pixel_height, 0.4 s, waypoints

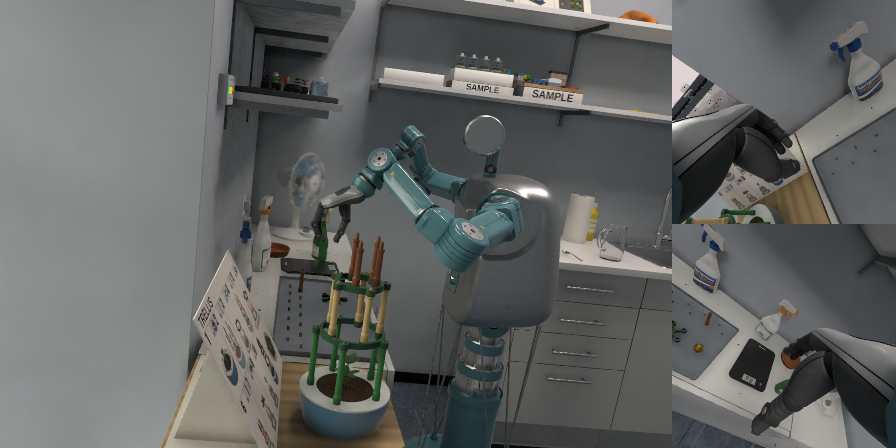R 179 260 1992, 0 100 0, -100 0 8, 96, tips 15 -12 123, 21 106 124, 4 106 125. L 22 310 1343, -3 100 -1, 98 3 19, 21, tips 15 -29 124, 21 -65 125, 4 -64 125. Base. Camera 607, 2 20 98, 99 -12 0

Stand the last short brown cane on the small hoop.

R375187347500500500500 L318242241500529500501t500500500i500500500m500499499 B500500500
